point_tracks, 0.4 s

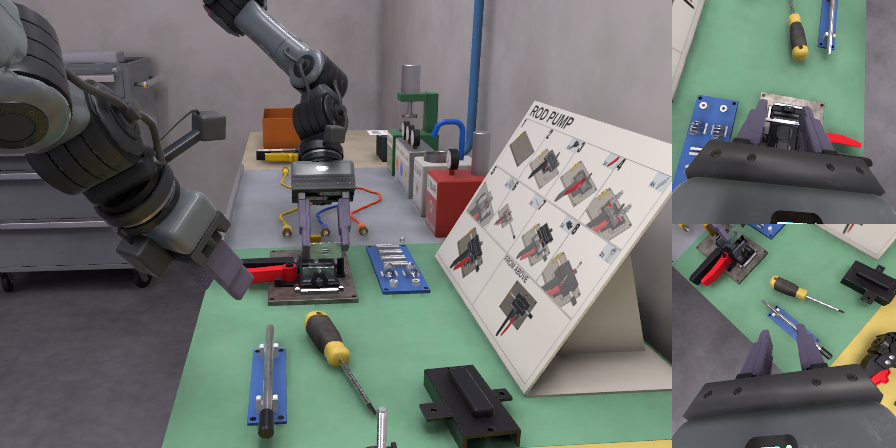R -114 53 634, 37 57 73, 82 18 -55, 36. L -15 26 935, 5 93 -37, -100 3 -7, 46. Base. Camera 388, 0 -95 -31
0: (150.0, 205.2, 0.546)
1: (200.9, 269.8, 0.650)
2: (241.0, 282.1, 0.619)
10: (320.9, 167.6, 0.980)
11: (302.2, 241.1, 0.932)
12: (346.9, 239.7, 0.937)
base: (0.000, 0.000, 0.000)

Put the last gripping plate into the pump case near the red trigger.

10: (313.6, 184.2, 0.971)
11: (297.7, 259.1, 0.924)
12: (336.0, 257.9, 0.928)
